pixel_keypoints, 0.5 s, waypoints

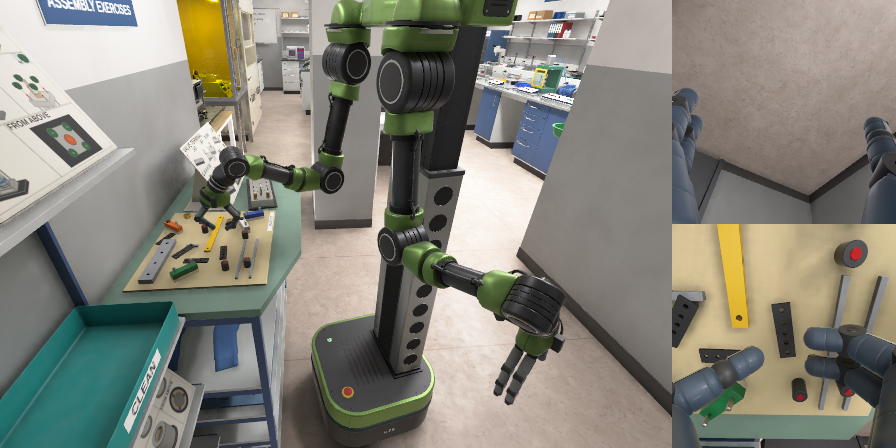R -375 17 1068, -2 86 51, 98 -9 19, 28, tips 0 -23 129, 12 22 130, -12 22 130. L 388 307 676, 4 88 47, 81 -30 50, 126, tips 0 75 145, 12 -74 147, -12 -74 147. Base. Camera 649, 2 -86 -51

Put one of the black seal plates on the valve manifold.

R380467511379516511391514509t500499501i500500500m500499500 L700657500 B500500500
